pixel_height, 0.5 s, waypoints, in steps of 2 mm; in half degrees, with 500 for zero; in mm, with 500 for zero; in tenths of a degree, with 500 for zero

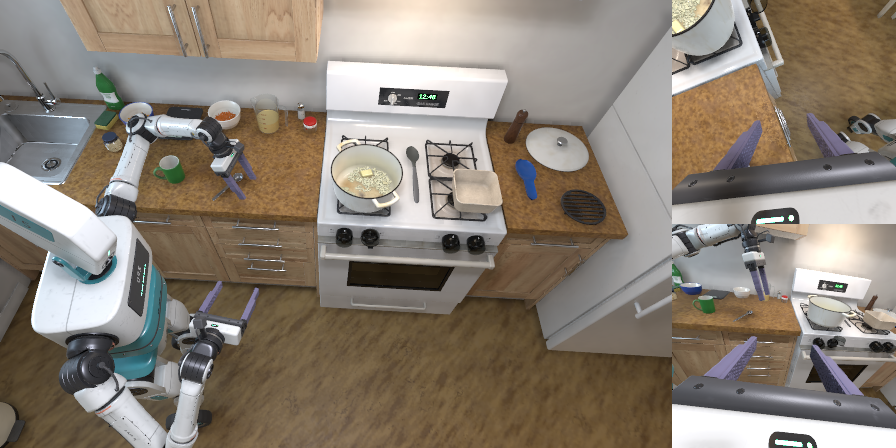R -263 1052 469, 18 35 92, 98 0 -19, 100. L -294 1092 888, 30 95 -8, -28 0 -96, 84. Base. Camera 2216, 2 83 56, 100 -2 0

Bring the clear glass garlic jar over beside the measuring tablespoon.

R236289582500500500500 L246185562501500500500 B365482645
